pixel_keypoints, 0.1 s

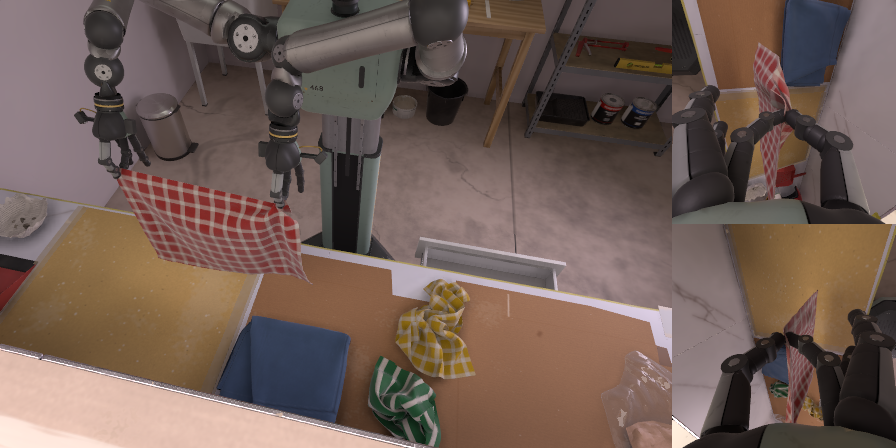R -529 -130 1018, -11 88 46, 19 -43 88, 0, tips 0 -8 145, 23 77 145, 0 7 148, -23 84 143. L -123 -55 959, -8 85 52, -20 49 -85, 0, tips 0 11 143, 23 -78 145, 0 -2 146, -23 -78 145. Base. Camera 1979, 1 -61 -79

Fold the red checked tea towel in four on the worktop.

R276339504279415500287410506t500525485i500500500m500461474r500505496 L446382505444459503447454503t500481489i500499500m500531477r500500500 B456486497
